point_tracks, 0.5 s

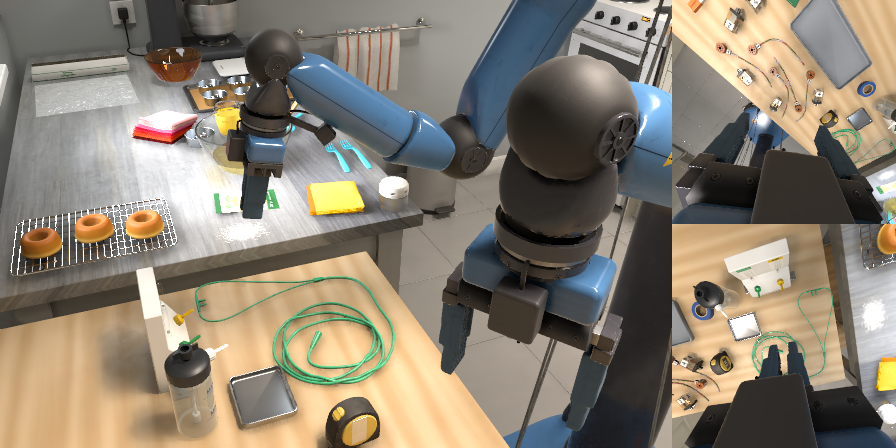R -125 -26 911, -20 85 49, -27 -52 81, 14. L 143 125 495, 0 85 53, -83 -30 48, 94. Camera 1536, 0 -85 -53
0: (261.8, 130.6, 0.853)
1: (252.4, 211.2, 0.898)
2: (248.9, 199.8, 0.925)
10: (539.1, 255.5, 0.431)
11: (448.0, 350.0, 0.522)
12: (585.4, 409.0, 0.468)

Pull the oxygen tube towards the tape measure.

0: (306.3, 202.0, 0.843)
1: (306.8, 279.7, 0.891)
2: (305.7, 266.1, 0.920)
10: (539.4, 255.7, 0.431)
11: (448.2, 350.2, 0.522)
12: (585.5, 409.3, 0.467)
